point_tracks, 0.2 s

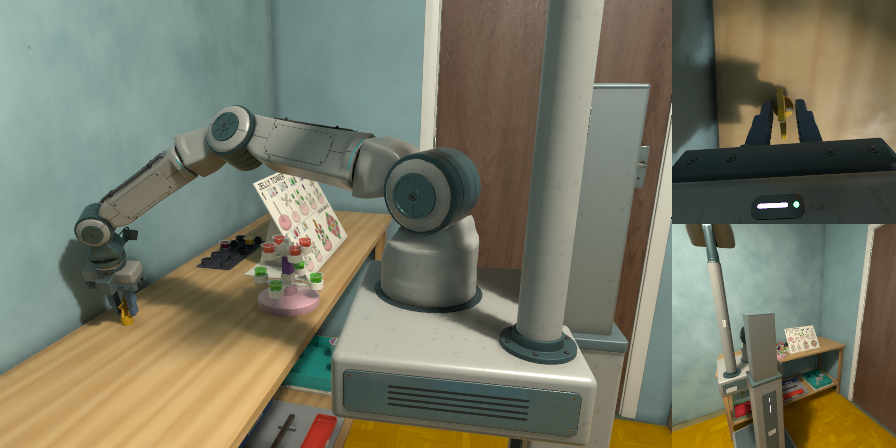R -470 190 1139, 4 84 53, 99 3 -12, 26. Base. Camera 525, 0 -96 -27
0: (110.2, 265.0, 1.074)
1: (115.3, 307.4, 1.141)
2: (134.6, 308.5, 1.136)
base: (0.000, 0.000, 0.000)

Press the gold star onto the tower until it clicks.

0: (110.4, 267.1, 1.076)
1: (115.4, 309.2, 1.143)
2: (134.6, 310.4, 1.137)
